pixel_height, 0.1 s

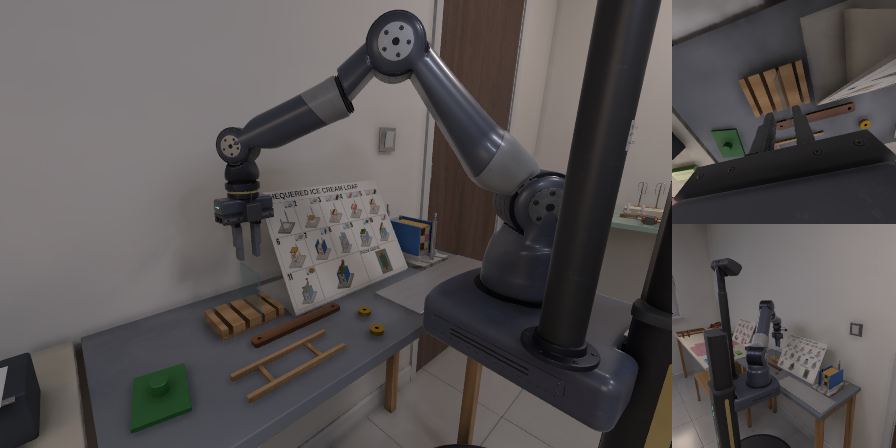R -189 231 647, 1 100 0, 75 -1 66, 26. Base. Camera 385, 0 25 97, 100 0 0

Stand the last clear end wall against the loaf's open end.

R248253148 B500500500
